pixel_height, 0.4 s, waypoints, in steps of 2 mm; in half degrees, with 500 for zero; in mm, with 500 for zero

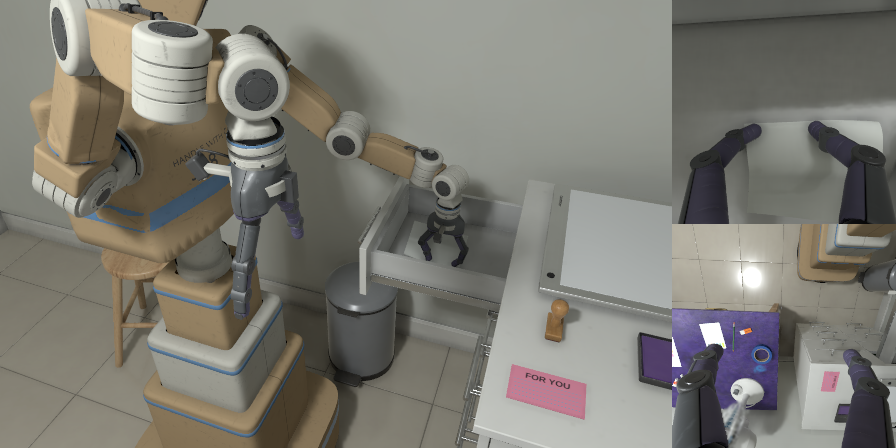R -89 444 517, 0 100 0, 37 0 93, 126, tips 0 -74 146, 0 74 147. L 248 959 1124, 0 100 1, -93 0 38, 50, tips 0 34 146, 0 -32 146. Camera 1691, -2 60 80, 100 3 0

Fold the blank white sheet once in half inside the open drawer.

R272263623500500500500 L438253373499499500501t500498500i500498500
